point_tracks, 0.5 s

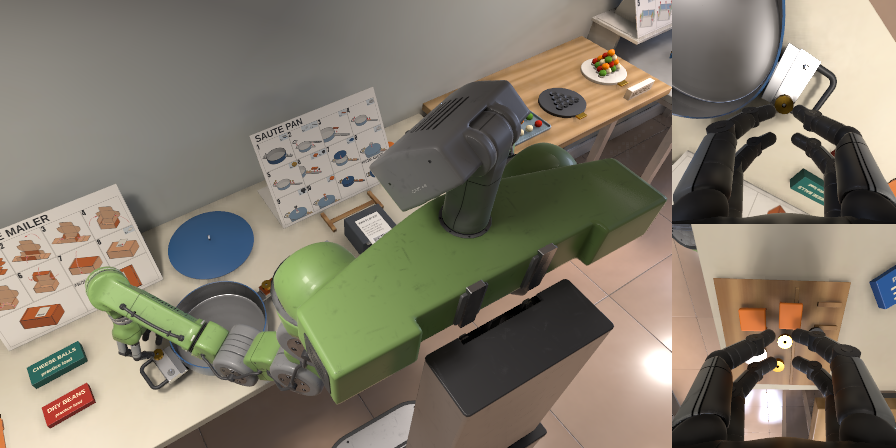R 424 -78 1510, 2 65 76, -54 -63 55, 17, tips 19 -17 147, 18 16 147, -18 17 147, -18 -17 147. L -453 291 1239, 4 64 77, -33 73 -59, 18, tips 19 16 147, 18 -17 147, -18 -17 147, -18 17 146. Base. Camera 2041, -3 -64 -77
0: (488.3, 166.4, 1.419)
1: (484.3, 200.3, 1.500)
2: (475.5, 192.7, 1.520)
3: (0.019, -0.017, 0.147)
4: (0.018, 0.016, 0.147)
5: (-0.018, 0.017, 0.147)
6: (-0.018, -0.017, 0.147)
10: (129.3, 319.5, 1.146)
11: (142.1, 351.1, 1.227)
12: (150.7, 337.5, 1.250)
13: (0.019, 0.016, 0.147)
14: (0.018, -0.017, 0.147)
15: (-0.018, -0.017, 0.147)
16: (-0.018, 0.017, 0.146)
base: (0.000, 0.000, 0.000)

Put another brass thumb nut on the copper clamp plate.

0: (492.5, 172.0, 1.443)
1: (488.6, 204.8, 1.525)
2: (480.3, 196.9, 1.546)
4: (0.018, 0.017, 0.147)
10: (129.3, 319.5, 1.146)
11: (142.1, 351.1, 1.227)
12: (150.7, 337.4, 1.250)
13: (0.018, 0.017, 0.146)
15: (-0.018, -0.017, 0.146)
